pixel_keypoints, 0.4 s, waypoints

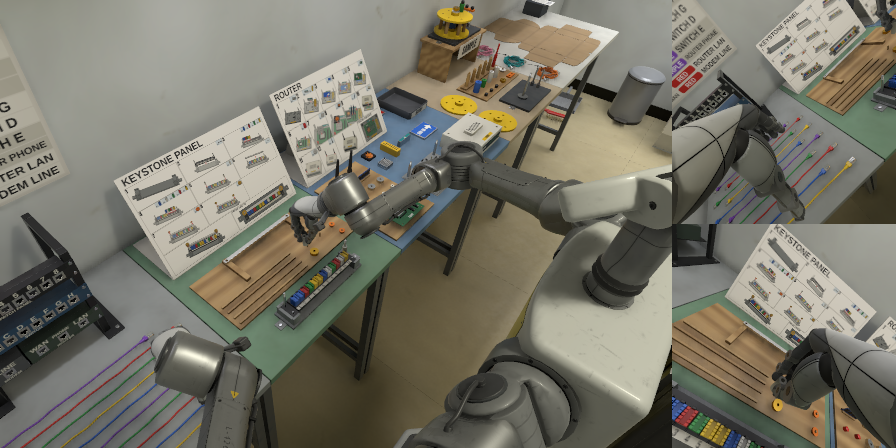R -80 33 1176, -4 70 71, -77 -47 42, 3, tips 17 39 134, 27 58 136, 7 58 135, -11 47 60. L -271 272 848, -4 71 71, 62 57 -54, 104, tips 9 10 133, 25 -112 135, 6 -113 135, -11 -113 131. Base. Camera 995, 5 -71 -71

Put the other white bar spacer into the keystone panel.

R454509437457562443453556441t500511497i498492497m500496498r500500500 L341664500t500500500i500500500m500500500 B500500500
